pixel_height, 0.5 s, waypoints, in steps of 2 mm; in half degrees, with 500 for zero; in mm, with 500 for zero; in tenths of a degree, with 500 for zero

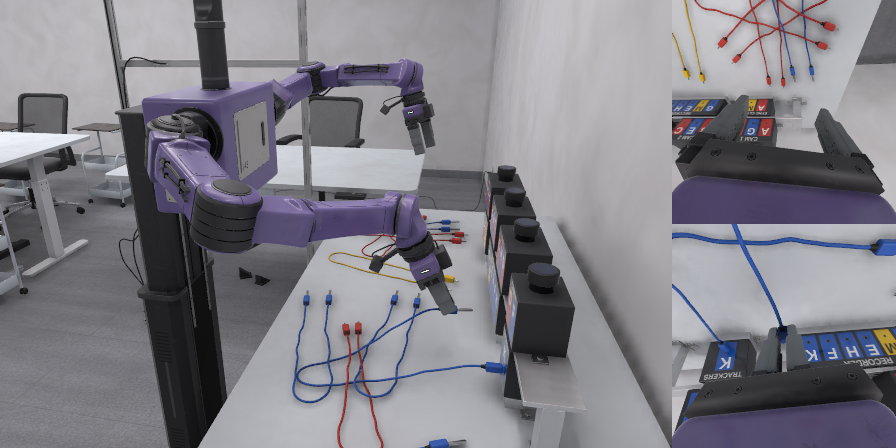R 208 507 852, 46 89 -3, 7 0 100, 13. L 254 331 1443, 26 96 -13, 44 0 90, 94. Base. Camera 1446, -1 37 93, 100 1 0

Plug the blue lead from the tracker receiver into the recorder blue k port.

R464305454500516500487 L424146557 B500500500
